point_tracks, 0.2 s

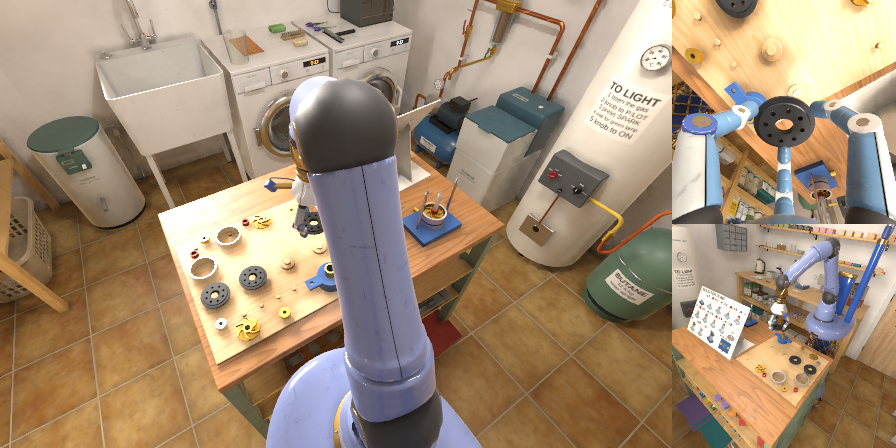R -54 -6 801, -1 66 75, 50 -65 58, 66, tips 0 -41 146, 36 21 146, -36 21 147. Base. Head -29 49. Camera 754, 0 -66 -75
0: (310.6, 183.6, 0.711)
1: (302.9, 232.1, 0.776)
2: (322.0, 209.4, 0.826)
3: (0.000, -0.041, 0.146)
4: (0.036, 0.021, 0.146)
5: (-0.036, 0.021, 0.147)
base: (0.000, 0.000, 0.000)
head: (-0.499, 0.849)

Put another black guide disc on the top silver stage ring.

0: (333.9, 173.1, 0.711)
1: (326.1, 220.6, 0.781)
2: (340.8, 202.3, 0.822)
3: (0.000, -0.033, 0.145)
4: (0.025, 0.014, 0.144)
5: (-0.025, 0.015, 0.145)
